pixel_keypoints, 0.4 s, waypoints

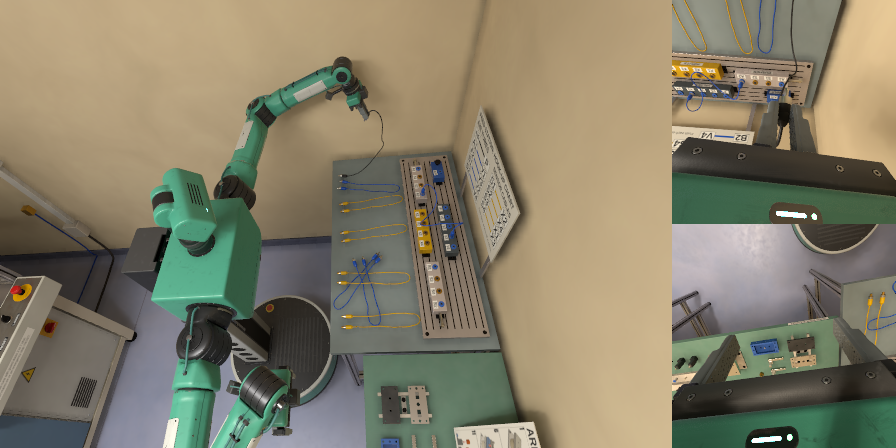R -115 439 844, 12 54 83, 0 -84 55, 110. L 118 -439 1374, 46 52 72, 12 -84 53, 14. Base. Camera 1298, -12 -55 -83

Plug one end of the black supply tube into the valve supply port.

R439755500450810499454722500 L506277450528306438527311442 B500499500
